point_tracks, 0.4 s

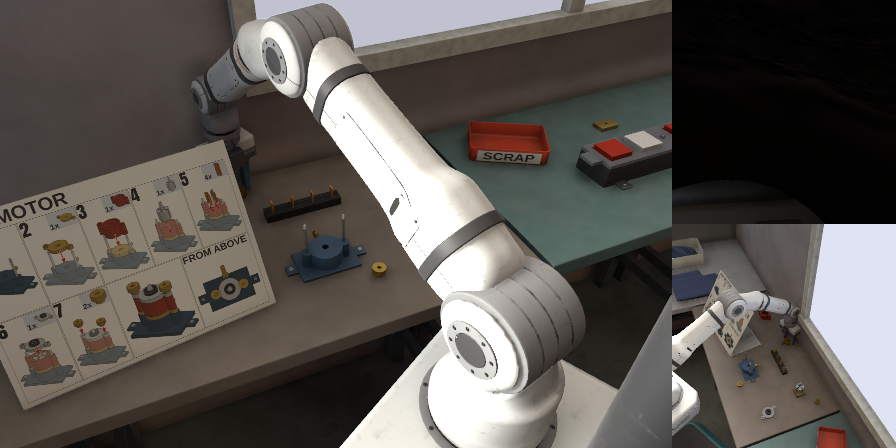R -216 -73 1146, 3 76 65, 75 -45 49, 52. Camera 698, -3 -76 -65
0: (223.2, 139.6, 1.068)
1: (217.9, 195.8, 1.128)
2: (246.7, 181.5, 1.163)

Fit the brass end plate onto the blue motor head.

0: (222.7, 136.9, 1.063)
1: (219.5, 192.4, 1.126)
2: (244.3, 180.1, 1.156)
